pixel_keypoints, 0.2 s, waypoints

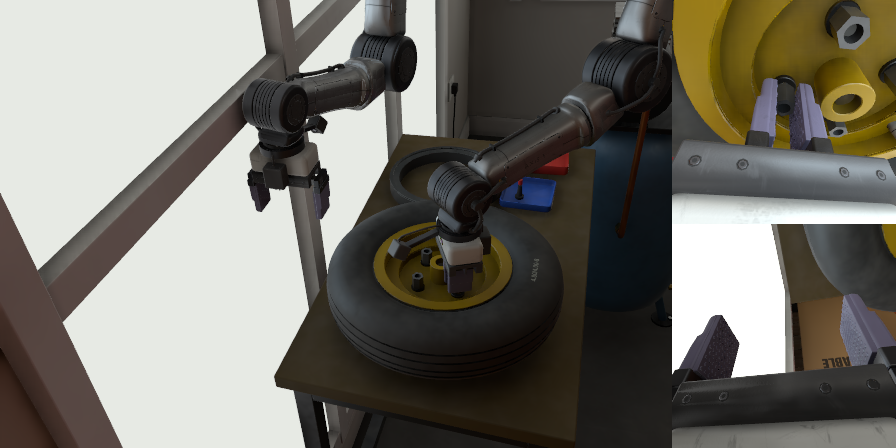R -71 -34 1053, 10 80 59, 94 12 -32, 94. L 200 91 1071, 9 80 59, -9 -58 81, 16. Camera 837, -10 -80 -59

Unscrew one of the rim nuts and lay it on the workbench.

R446370500425462500489473500 L622491498618573492623584504
